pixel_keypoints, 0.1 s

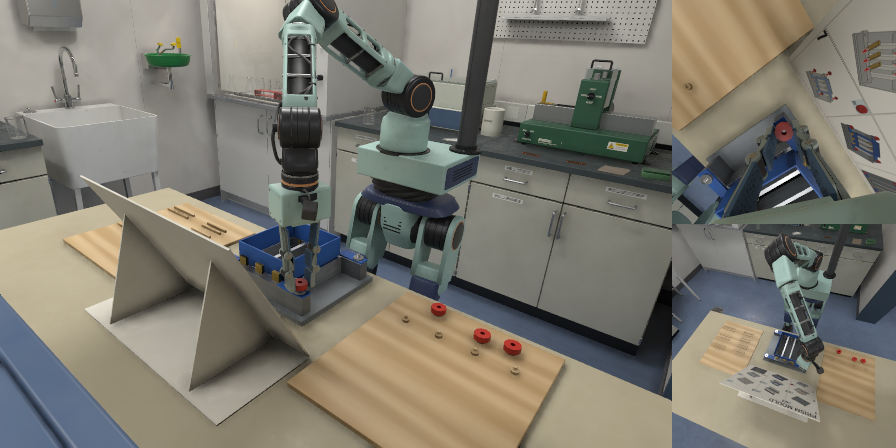R -68 100 845, -3 92 39, -86 17 -48, 27. Base. Camera 521, 3 -92 -40

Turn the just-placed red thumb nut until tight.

R463491501473578492453579510 B500500500
